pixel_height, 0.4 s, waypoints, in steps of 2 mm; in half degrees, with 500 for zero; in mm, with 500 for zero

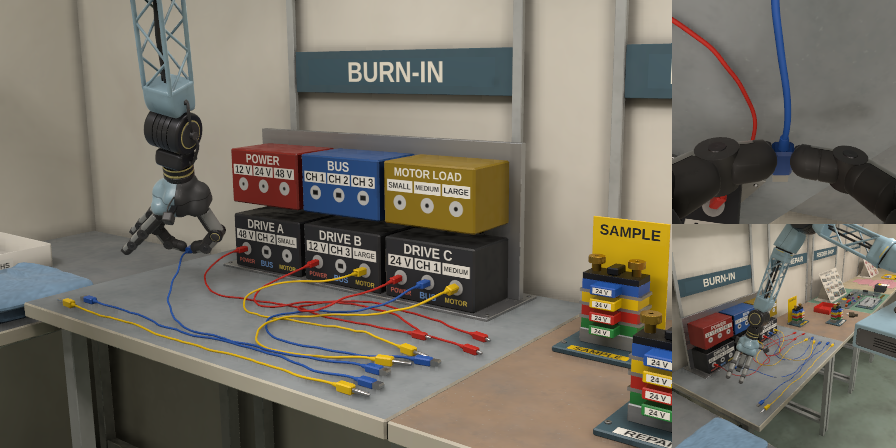R -312 399 1732, -1 92 38, -98 -9 17, 8, tips 0 -17 158, 30 121 160, 0 14 159, -30 126 156. Camera 1330, -1 20 98, 100 3 0

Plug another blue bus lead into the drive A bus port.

R238255452500558499492t500517489i500500500m500473482r500500500
